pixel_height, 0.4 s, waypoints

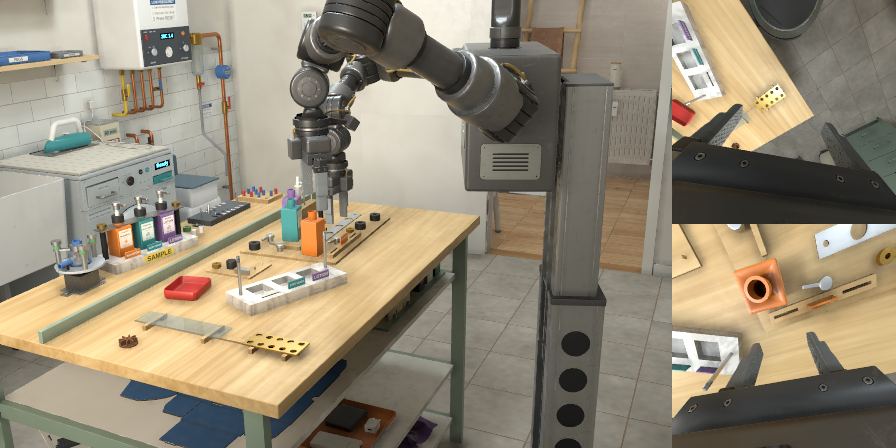R -17 583 1911, 0 100 0, 51 0 86, 62. L -53 374 1360, 0 100 0, 26 0 -97, 110. Base. Camera 709, -1 30 95, 100 3 0

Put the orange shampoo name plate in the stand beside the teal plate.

R342222078499485500500 L314195335 B500500500
